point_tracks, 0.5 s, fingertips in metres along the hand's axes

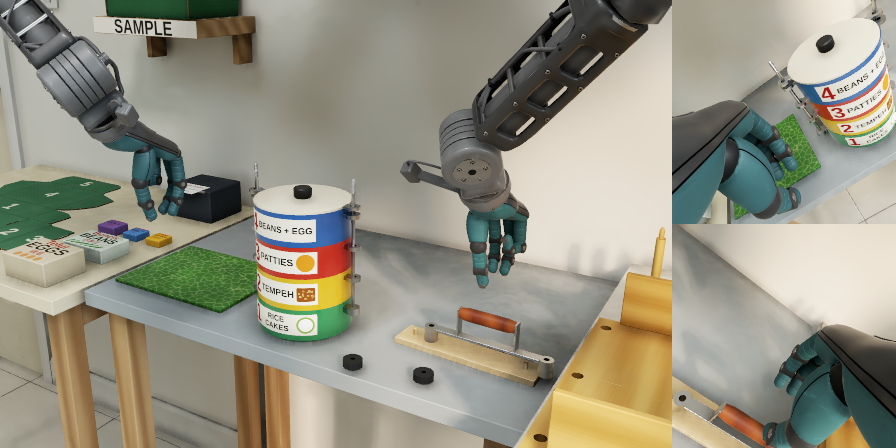R 215 65 1013, 5 95 31, 57 -28 77, 37, tips 15 21 124, 24 73 125, 6 73 125, -10 40 66. L -253 -22 1049, 0 95 33, -53 28 -80, 16, tips 15 -31 124, 24 -62 125, 6 -62 125, -10 -40 66. Base. Camera 1294, 0 -95 -33
0: (491.7, 186.3, 0.976)
1: (481.5, 277.0, 0.991)
2: (498.3, 263.2, 1.035)
3 thumb: (0.015, 0.021, 0.124)
4 index: (0.024, 0.073, 0.125)
5 middle: (0.006, 0.073, 0.125)
6 ring: (-0.010, 0.040, 0.066)
10: (151.7, 124.7, 1.010)
11: (149.4, 210.8, 1.035)
12: (167.6, 204.3, 1.064)
13 thumb: (0.015, -0.031, 0.124)
14 index: (0.024, -0.062, 0.125)
15 middle: (0.006, -0.062, 0.125)
16 ring: (-0.010, -0.040, 0.066)
base: (0.000, 0.000, 0.000)

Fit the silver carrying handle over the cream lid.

0: (495.8, 206.5, 0.974)
1: (485.9, 297.0, 0.990)
2: (502.8, 282.2, 1.034)
3 thumb: (0.015, 0.020, 0.124)
10: (151.4, 124.6, 1.010)
11: (149.2, 210.7, 1.035)
12: (167.2, 204.2, 1.064)
13 thumb: (0.015, -0.031, 0.125)
14 index: (0.025, -0.062, 0.125)
